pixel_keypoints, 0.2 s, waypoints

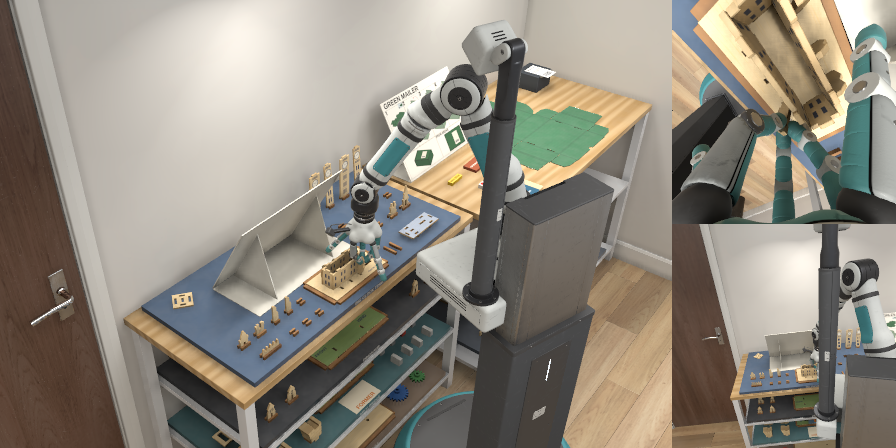R 77 102 2221, -1 80 60, 63 -46 63, 3, tips 0 -9 146, 100 -32 140, 6 8 147, -6 8 147, -100 -32 140. Base. Camera 1461, -1 -81 -58

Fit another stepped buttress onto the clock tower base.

R526502500524552501526548499t499515491i500500500m491486490r507492494l499499500
